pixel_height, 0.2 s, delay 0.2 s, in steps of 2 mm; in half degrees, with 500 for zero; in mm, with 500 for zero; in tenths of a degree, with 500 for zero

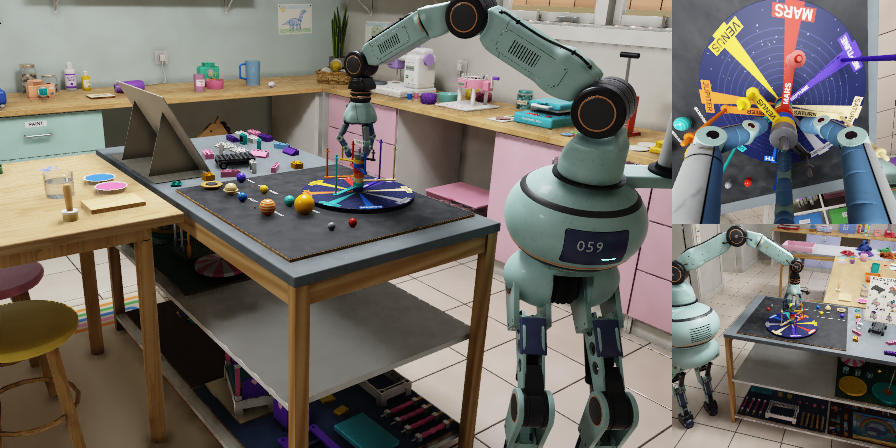R 78 433 1817, 1 100 0, 98 -1 -20, 42, tips 0 -29 146, 25 14 147, -25 15 147. Base. Camera 1331, 1 34 94, 100 -2 0

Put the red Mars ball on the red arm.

R359141466500500500499t500500500i500500500m500500500
